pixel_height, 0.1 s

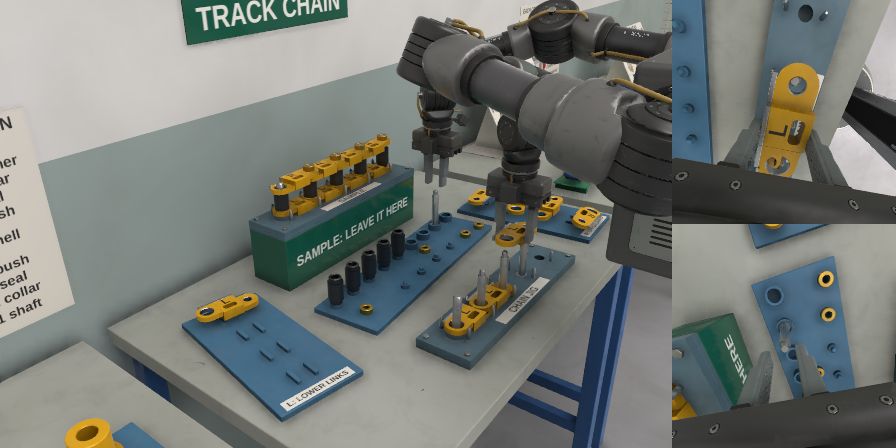R 219 524 1367, 0 100 0, 76 0 -65, 28. L 329 528 1070, 0 100 0, 76 0 -65, 50. Base. Camera 667, -2 42 91, 100 4 0

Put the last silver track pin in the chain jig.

R435183133 L513238123501500499490 B500500500
